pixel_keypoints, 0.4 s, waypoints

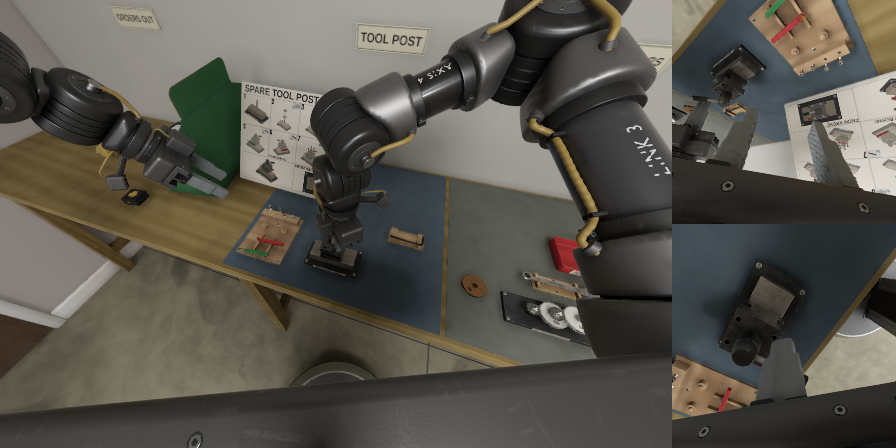R 8 49 517, 0 62 79, 42 71 -56, 0. L -244 -86 470, 53 35 77, -37 -73 58, 50. Base. Head -4 51. Camera 558, 0 -62 -78

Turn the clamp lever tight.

R478469526481516521483526521 L318386500 B500500500
